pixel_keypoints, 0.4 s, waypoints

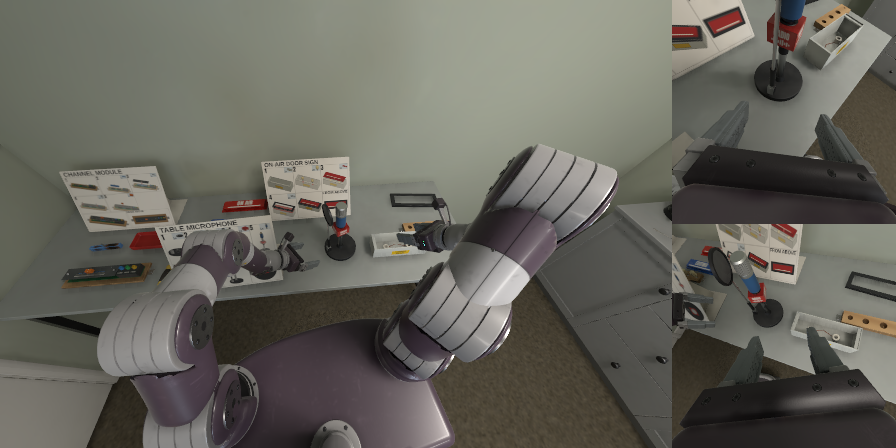R 232 27 706, -38 -4 92, 84 -43 33, 62. L -110 119 874, 59 -1 81, 65 60 -47, 94. Base. Camera 921, 0 -61 -79

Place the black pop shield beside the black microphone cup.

R603516500562520500581503500 L445554460478565470459536470 B500500500
